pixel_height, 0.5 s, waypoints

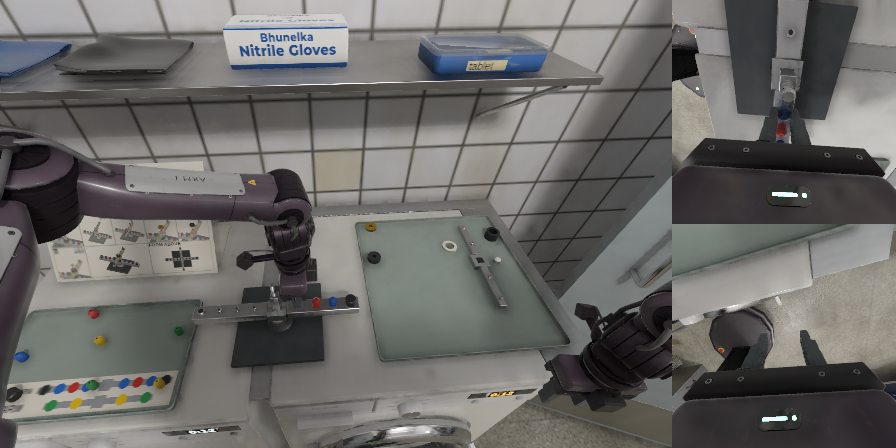R 404 598 182, 0 100 0, 100 0 -7, 46. L -82 577 373, 0 100 0, -8 0 100, 17. Base. Camera 678, 0 69 73, 100 0 0

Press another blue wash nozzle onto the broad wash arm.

R561396080 L299300090500499506483 B500500500
